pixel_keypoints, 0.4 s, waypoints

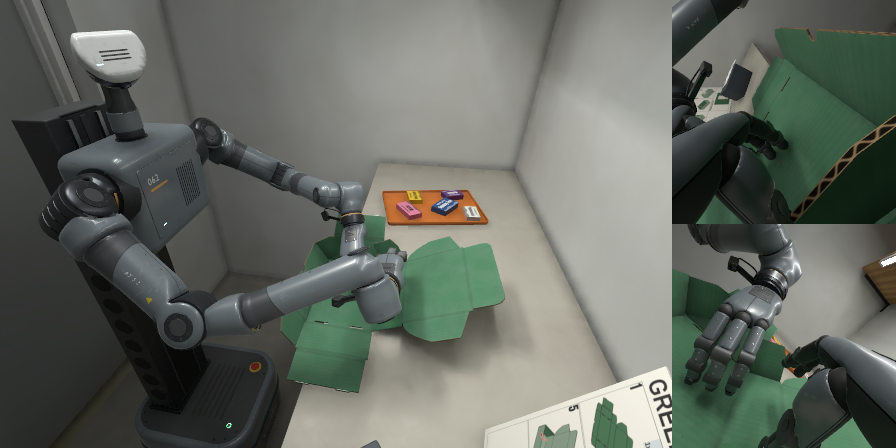R 127 139 836, 27 48 84, 15 -88 46, 96, tips 18 -8 123, 29 106 124, 6 107 125, -18 107 121. L 64 139 932, 36 85 38, 24 -48 84, 81, tips 16 3 123, 28 -96 125, 6 -95 125, -17 -95 121. Base. Camera 1483, -3 -85 -53

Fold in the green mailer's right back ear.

R533557425541622434545554434t498496499i500500500m500500500r500499500 L508528510525569503519597517t508489502i500501501m500500500r500500500 B500500500
